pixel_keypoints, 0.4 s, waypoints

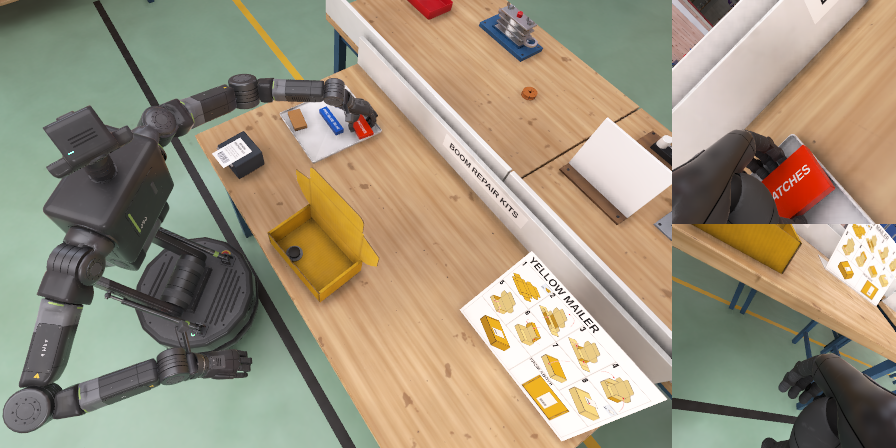R -302 403 1233, -1 43 90, 98 -17 9, 54, tips 15 13 124, 21 81 125, 4 82 126, -13 82 122, -27 84 109. L 96 -366 1596, -1 47 88, -95 28 -16, 57, tips 15 -11 124, 21 -81 125, 4 -84 125, -13 -82 122, -27 -78 109. Base. Camera 2060, 1 -46 -89

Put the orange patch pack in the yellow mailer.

R386695500382708500411701500t500500500m500500500r500500500l500501500 L526320501516358501532351500t500501500i500499501m500507501r500508500l500508500 B500500500
